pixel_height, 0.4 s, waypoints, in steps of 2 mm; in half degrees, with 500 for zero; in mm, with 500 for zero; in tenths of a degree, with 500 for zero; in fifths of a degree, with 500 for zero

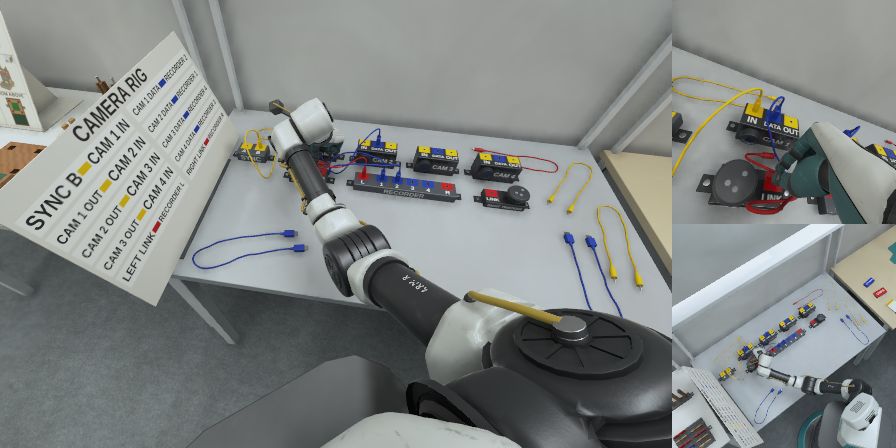R -35 546 649, -16 98 7, 43 0 90, 0, tips 15 38 126, 16 53 126, 7 44 68, -10 41 61, -21 40 54. Base. Head -29 50. Camera 1403, 2 80 60, 100 -3 0

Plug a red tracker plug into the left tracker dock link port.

R314117488t500510497i501492498m500500499r500500500l500500499 B500500500
